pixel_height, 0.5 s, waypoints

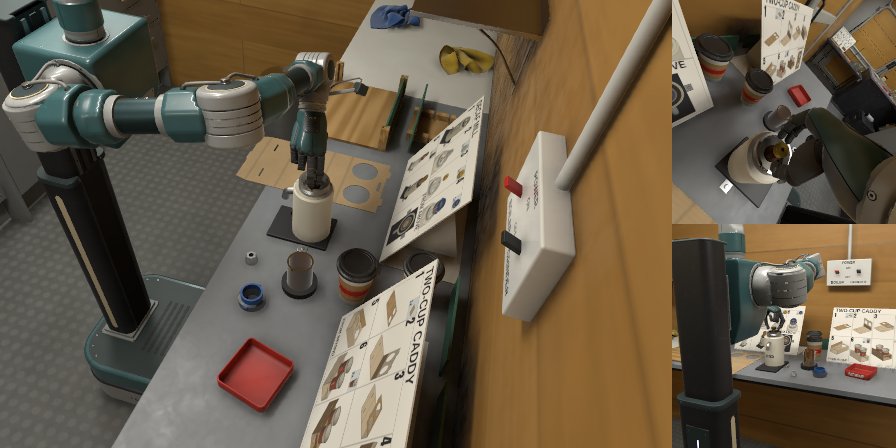R 12 718 848, 0 100 0, -2 0 -100, 37, tips 15 21 124, 23 72 125, 6 73 125, -10 40 66, -22 40 58. Base. Camera 912, 6 72 69, 100 -8 0

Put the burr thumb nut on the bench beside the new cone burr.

R314172193499622500501t500499500i500500500m500500500r500500500l501499502 B500500500
